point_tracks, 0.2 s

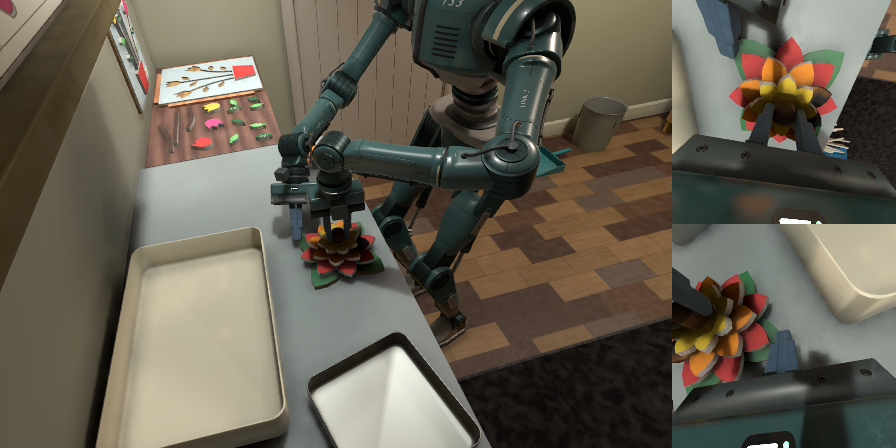R -91 26 973, 3 100 -2, -100 3 3, 0. L 4 20 906, 5 73 68, 98 -16 10, 29. Base. Camera 702, -5 -73 -68
0: (294.5, 182.9, 0.975)
1: (300.3, 234.0, 0.973)
2: (291.8, 234.2, 0.973)
10: (334.1, 188.6, 0.824)
11: (347.8, 230.2, 0.908)
12: (325.7, 233.9, 0.903)
base: (0.000, 0.000, 0.000)

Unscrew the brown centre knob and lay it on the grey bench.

0: (294.8, 184.6, 0.978)
1: (300.9, 235.4, 0.978)
2: (292.3, 235.7, 0.978)
10: (333.5, 189.4, 0.826)
11: (344.6, 228.0, 0.917)
12: (327.7, 237.4, 0.898)
